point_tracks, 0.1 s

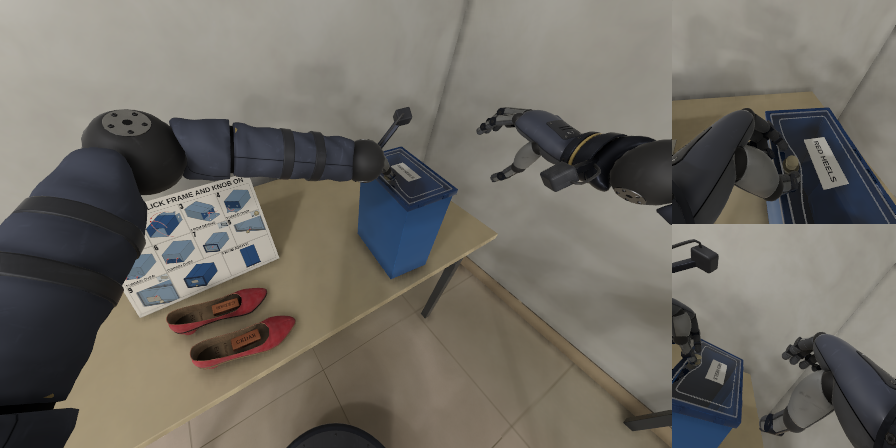R 299 -138 480, -17 10 98, -20 -98 7, 80, tips 15 -1 124, 20 94 125, 4 95 126, -13 95 122, -27 93 108. L 127 -133 635, 62 26 74, 49 62 -62, 19, tips 15 -23 125, 15 -70 125, 6 -44 75, -10 -40 67, -22 -39 60. Base. Head 0 45. Camera 696, 0 -71 -71
0: (554.6, 120.0, 0.363)
1: (496.7, 176.7, 0.477)
2: (484.1, 126.7, 0.484)
3: (0.015, -0.001, 0.124)
4: (0.020, 0.094, 0.125)
5: (0.004, 0.095, 0.126)
6: (-0.013, 0.095, 0.122)
7: (-0.027, 0.093, 0.108)
10: (358.9, 148.0, 0.546)
11: (389.5, 174.4, 0.623)
12: (380.2, 166.9, 0.647)
13: (0.015, -0.023, 0.125)
14: (0.015, -0.070, 0.125)
15: (0.006, -0.044, 0.075)
16: (-0.010, -0.040, 0.067)
17: (-0.022, -0.039, 0.060)
base: (0.000, 0.000, 0.000)
head: (-0.001, 0.786)

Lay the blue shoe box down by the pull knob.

0: (554.7, 119.9, 0.362)
1: (496.7, 176.7, 0.477)
2: (484.1, 126.6, 0.483)
7: (-0.027, 0.096, 0.107)
10: (360.3, 149.6, 0.550)
11: (390.5, 175.6, 0.627)
12: (381.3, 168.2, 0.651)
13: (0.015, -0.023, 0.124)
14: (0.015, -0.071, 0.125)
17: (-0.021, -0.039, 0.060)
